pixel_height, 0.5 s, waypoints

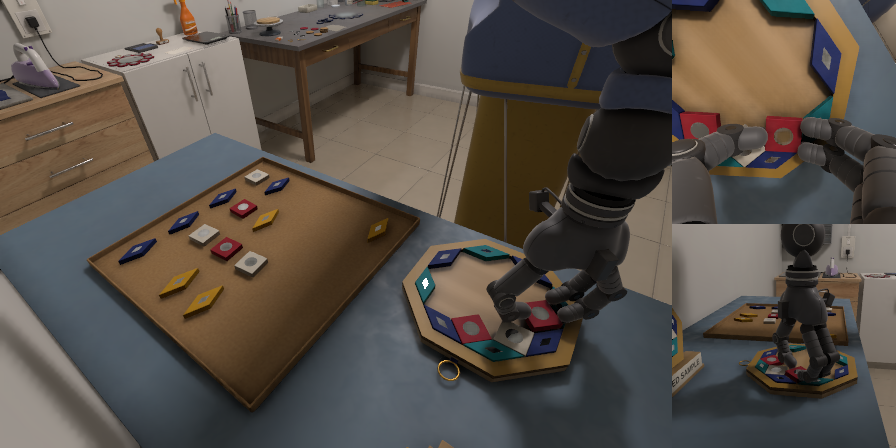R 264 432 307, 0 100 0, 99 0 13, 33, tips 0 -29 159, 15 27 160, -15 27 160. Camera 461, -3 64 77, 100 5 0

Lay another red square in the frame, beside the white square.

R540314024500500500485t500504498i500496498m500496499
